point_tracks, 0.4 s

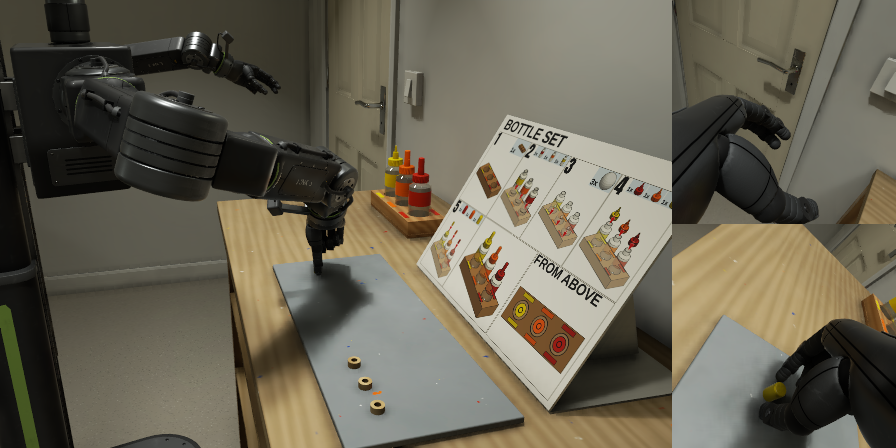R -31 67 963, 0 95 33, -6 -32 94, 13, tips 13 21 104, 13 57 105, 6 37 62, -8 34 55, -18 33 50. L -171 -348 1468, 75 66 -4, -33 31 -89, 57, tips 12 -5 104, 20 -74 105, 5 -74 105, -8 -34 55, -18 -33 50. Base. Camera 406, 0 -94 -33
0: (315.6, 194.5, 0.924)
1: (316.9, 266.5, 0.947)
2: (316.2, 258.8, 0.979)
3: (0.013, 0.021, 0.104)
4: (0.013, 0.057, 0.105)
5: (0.006, 0.037, 0.062)
6: (-0.008, 0.034, 0.055)
7: (-0.018, 0.033, 0.050)
10: (234.5, 58.3, 1.473)
11: (262.4, 90.1, 1.433)
12: (275.2, 87.0, 1.502)
13: (0.012, -0.005, 0.104)
14: (0.020, -0.074, 0.105)
15: (0.005, -0.074, 0.105)
16: (-0.008, -0.034, 0.055)
17: (-0.018, -0.033, 0.050)
base: (0.000, 0.000, 0.000)

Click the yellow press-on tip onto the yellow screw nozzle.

0: (315.5, 194.3, 0.926)
1: (316.7, 266.2, 0.949)
2: (316.1, 258.5, 0.980)
3: (0.013, 0.022, 0.104)
4: (0.013, 0.058, 0.105)
6: (-0.008, 0.033, 0.055)
7: (-0.018, 0.033, 0.049)
10: (234.6, 58.4, 1.473)
11: (262.5, 90.1, 1.433)
12: (275.3, 87.1, 1.502)
